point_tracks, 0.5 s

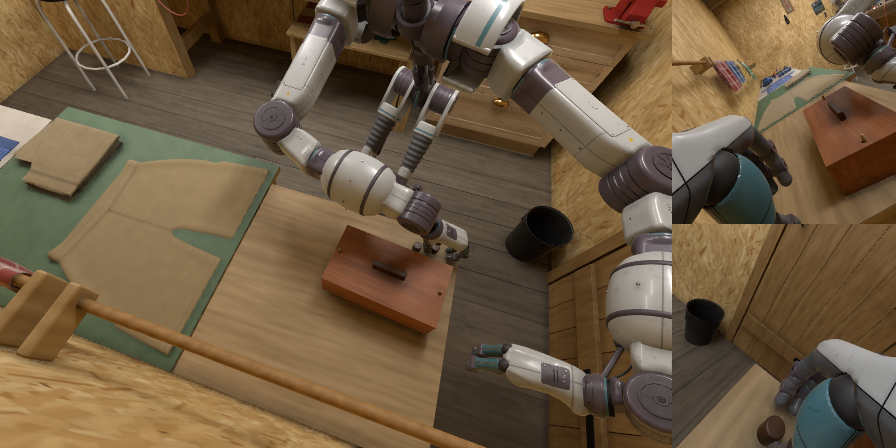R 311 81 951, -2 48 88, 98 17 -7, 42, tips 21 27 153, 33 89 155, 9 90 155. L 319 293 659, -26 38 89, 91 39 10, 35, tips 21 -30 154, 30 -85 155, 6 -86 155. Camera 1690, 2 -48 -88
0: (452.2, 232.0, 0.845)
1: (428.0, 248.3, 0.953)
2: (448.8, 251.9, 0.949)
3: (0.021, 0.027, 0.153)
4: (0.033, 0.089, 0.155)
5: (0.009, 0.090, 0.155)
10: (535.6, 364.6, 0.552)
11: (499.4, 368.3, 0.662)
12: (476.6, 359.2, 0.656)
13: (0.021, -0.030, 0.154)
14: (0.030, -0.085, 0.155)
15: (0.006, -0.086, 0.155)

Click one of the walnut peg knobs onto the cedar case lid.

0: (452.1, 231.0, 0.847)
1: (427.9, 247.4, 0.954)
2: (448.6, 251.0, 0.950)
3: (0.021, 0.026, 0.153)
14: (0.030, -0.086, 0.155)
